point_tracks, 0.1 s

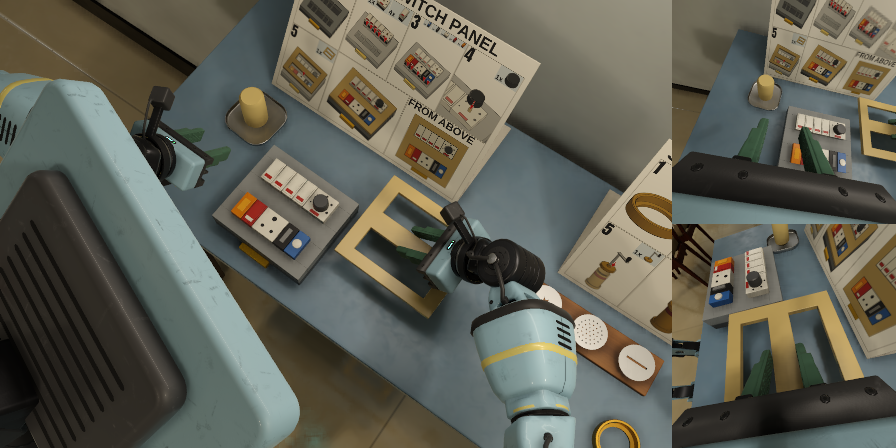R 125 31 1062, -56 -16 81, 61 -75 28, 33. L -194 -122 989, 41 -24 88, 80 56 -22, 43. Base. Camera 1082, -1 -34 -94
0: (464.1, 256.0, 0.964)
1: (402.1, 253.7, 1.055)
2: (420.5, 229.6, 1.069)
10: (157.2, 155.3, 0.884)
11: (223.9, 154.7, 0.983)
12: (192.8, 132.6, 0.996)
base: (0.000, 0.000, 0.000)

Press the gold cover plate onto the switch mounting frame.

0: (451.4, 244.8, 0.939)
1: (395.1, 235.8, 1.034)
2: (402.4, 226.4, 1.039)
10: (156.9, 155.5, 0.884)
11: (223.6, 154.9, 0.983)
12: (192.5, 132.8, 0.996)
